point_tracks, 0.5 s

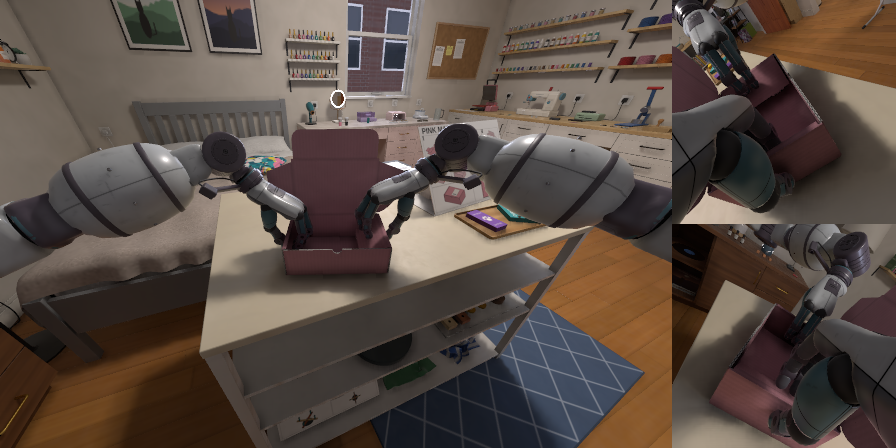R 108 20 566, -18 84 52, -98 -13 -12, 30, tips 21 33 154, 30 82 155, 6 83 155. L -120 51 576, 1 84 54, -100 2 -1, 3, tips 21 -50 150, 29 -73 153, 6 -74 153. Base. Head 1 32. Camera 1183, 0 -85 -53
0: (392.4, 187.0, 0.504)
1: (387.0, 232.0, 0.569)
2: (368.2, 229.5, 0.563)
3: (0.021, 0.033, 0.154)
4: (0.030, 0.082, 0.155)
5: (0.006, 0.083, 0.155)
10: (281.9, 201.2, 0.512)
11: (283.8, 243.1, 0.576)
12: (292.8, 242.9, 0.576)
13: (0.021, -0.050, 0.150)
14: (0.029, -0.073, 0.153)
15: (0.006, -0.074, 0.153)
base: (0.000, 0.000, 0.000)
head: (0.020, 0.558)

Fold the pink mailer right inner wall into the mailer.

0: (381.3, 195.3, 0.517)
1: (384.9, 237.7, 0.580)
2: (367.4, 237.9, 0.579)
3: (0.022, 0.035, 0.153)
4: (0.031, 0.082, 0.155)
5: (0.006, 0.081, 0.154)
10: (282.8, 206.7, 0.521)
11: (284.7, 247.7, 0.584)
12: (292.4, 247.6, 0.584)
13: (0.026, -0.076, 0.139)
14: (0.029, -0.055, 0.145)
15: (0.007, -0.066, 0.150)
head: (0.021, 0.559)
